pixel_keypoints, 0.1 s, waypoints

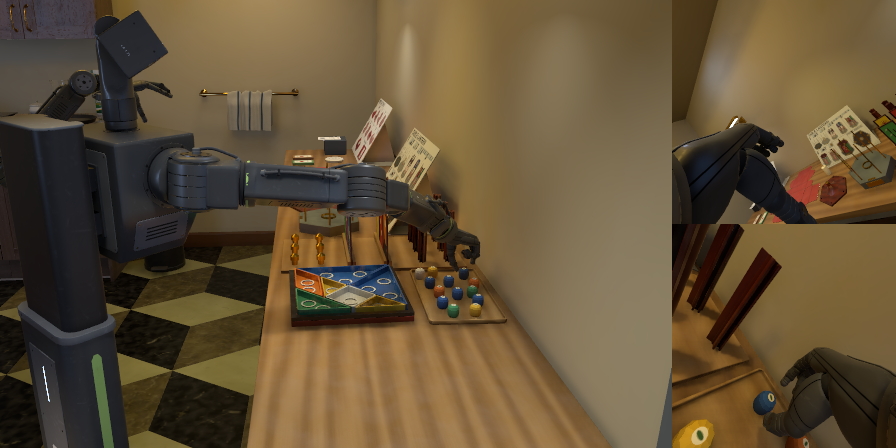R 321 100 1502, 18 90 39, 88 -33 34, 23, tips 13 14 104, 13 64 105, 5 37 63, -9 34 55, -17 33 50. L -510 -333 1709, 57 63 52, -67 73 -14, 81, tips 13 10 103, 18 -89 104, 3 -90 105, -11 -90 102, -24 -88 86. Base. Camera 606, 0 -95 -31

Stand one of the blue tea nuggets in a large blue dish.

R621501506620568507631561505t500500500i500500500m500499500r500500500l500500500 L290277500309343500334306500 B500500500
